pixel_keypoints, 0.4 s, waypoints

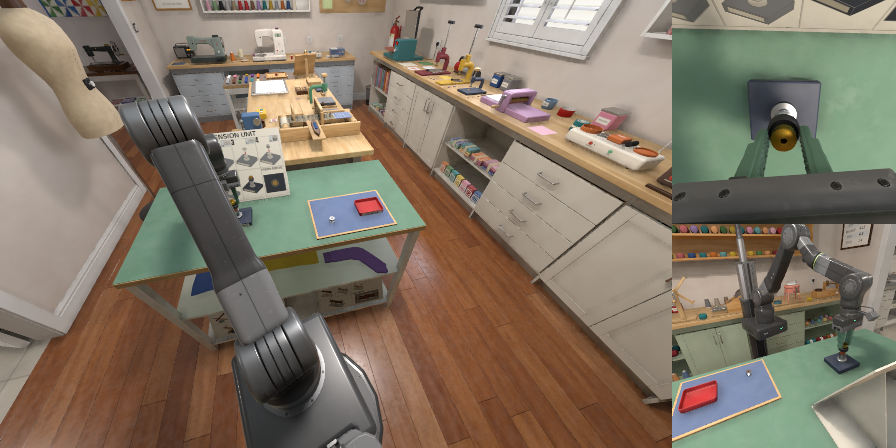R -411 -89 881, 0 70 71, 94 -25 24, 34. Base. Camera 675, 0 -70 -72

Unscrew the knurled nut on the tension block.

R384426499389463514400468485 B500500500
